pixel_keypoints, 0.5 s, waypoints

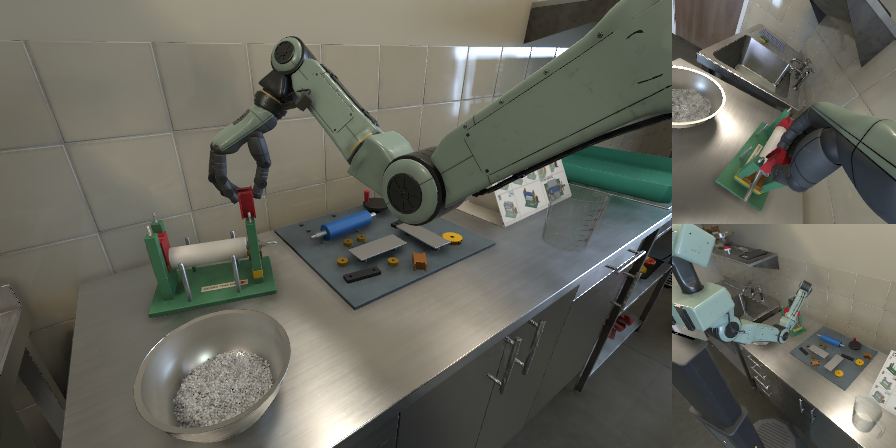R -182 -64 651, 1 90 44, -94 16 -30, 23, tips 20 35 148, 27 77 150, 5 76 149, -16 75 146. Base. Camera 448, -2 -89 -45

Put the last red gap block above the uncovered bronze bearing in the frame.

R402382520417468515404471522t499522493i500486496m500493498r501495498 B500500500
